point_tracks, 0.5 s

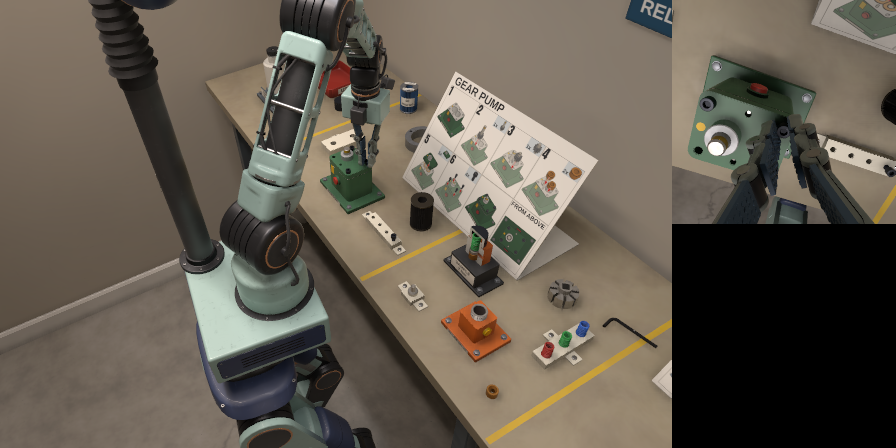R 76 -163 1320, 6 71 71, 90 27 -34, 12. Base. Camera 1805, -6 -70 -71
0: (365.1, 114.8, 1.235)
1: (360.0, 155.0, 1.325)
2: (371.9, 157.9, 1.314)
base: (0.000, 0.000, 0.000)

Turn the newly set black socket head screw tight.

0: (365.3, 114.6, 1.235)
1: (364.3, 154.1, 1.326)
2: (368.3, 158.4, 1.313)
